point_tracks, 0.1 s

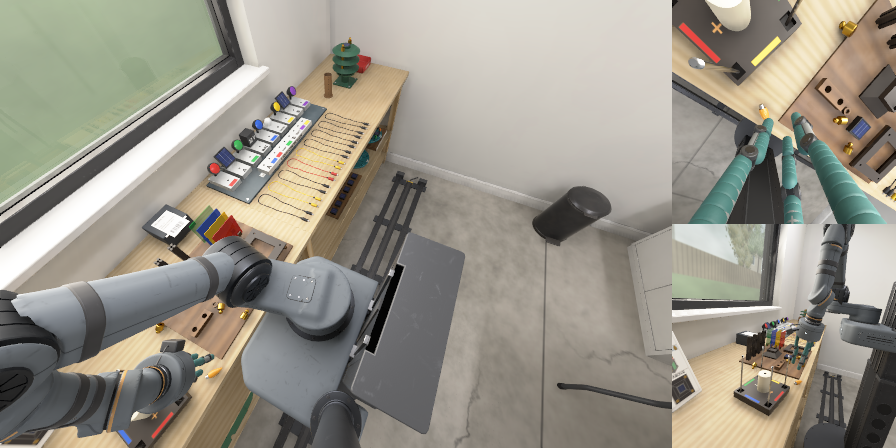R -361 370 650, -7 34 94, -84 -53 13, 34. Base. Camera 839, 0 -53 -85
0: (175.0, 372.4, 0.538)
1: (207.2, 367.9, 0.647)
2: (191.9, 355.7, 0.654)
base: (0.000, 0.000, 0.000)

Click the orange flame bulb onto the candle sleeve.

0: (184.1, 366.5, 0.560)
1: (215.0, 371.4, 0.658)
2: (199.9, 360.6, 0.670)
